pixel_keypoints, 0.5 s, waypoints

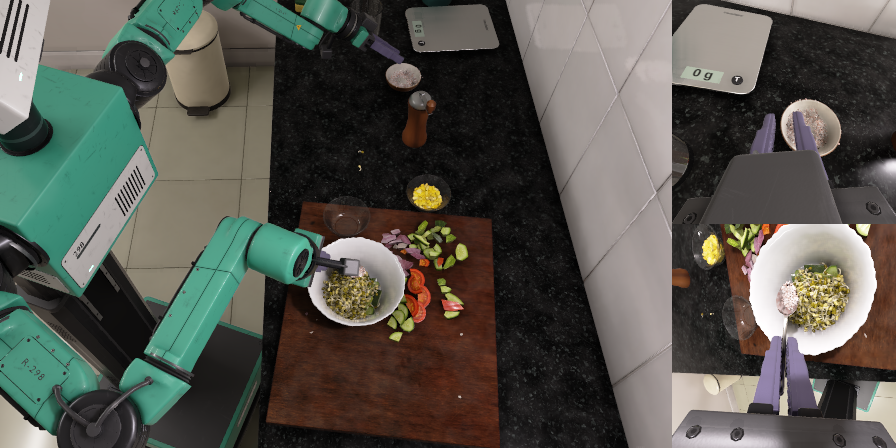R -23 64 997, 23 10 97, -27 96 -4, 6. L 142 -400 1382, 77 27 58, 25 71 -66, 20. Camera 1021, 0 -53 -85

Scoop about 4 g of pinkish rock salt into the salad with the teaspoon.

R485592487493554488488570493 L507191470549234471544221472
